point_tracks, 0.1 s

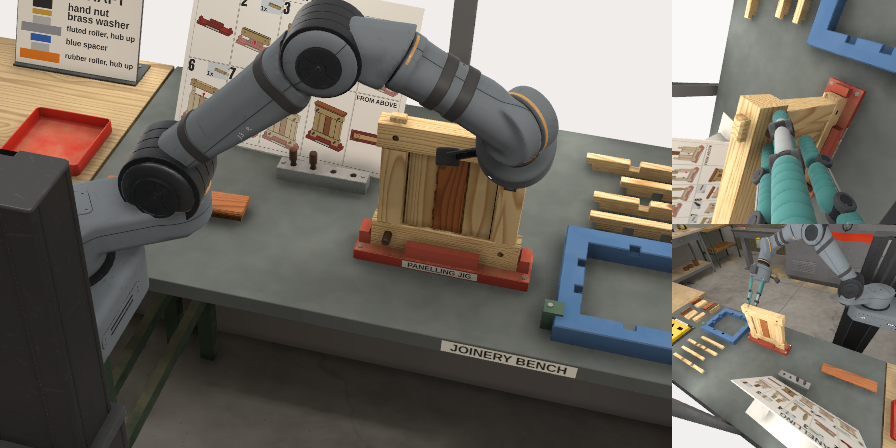R 254 -79 1481, 16 11 98, 74 65 -19, 30. Base. Camera 1914, 3 -77 -64
0: (514.4, 152.5, 1.364)
1: (500.1, 156.3, 1.486)
2: (526.9, 178.5, 1.477)
base: (0.000, 0.000, 0.000)

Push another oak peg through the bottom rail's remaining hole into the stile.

0: (514.4, 153.0, 1.352)
1: (500.0, 156.9, 1.475)
2: (527.0, 179.2, 1.465)
